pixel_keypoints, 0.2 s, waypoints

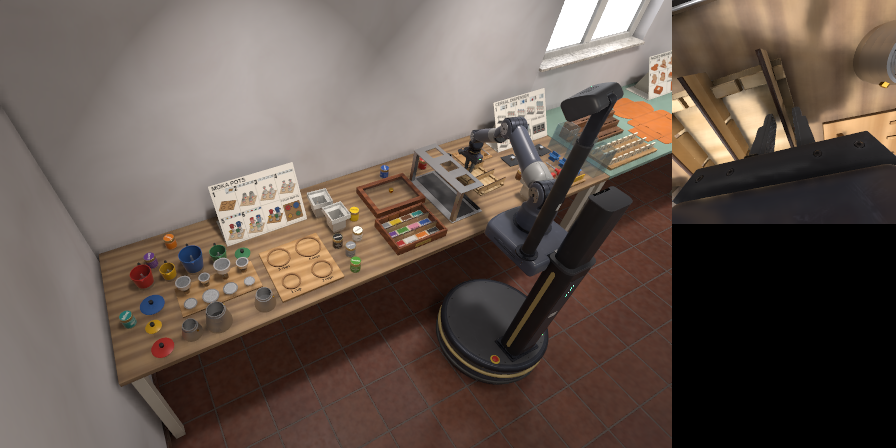R 763 -317 2380, -1 70 72, -52 -62 59, 26. Base. Camera 1510, 1 -70 -72

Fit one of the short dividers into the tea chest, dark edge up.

R636391500632418503630416497 B500500500
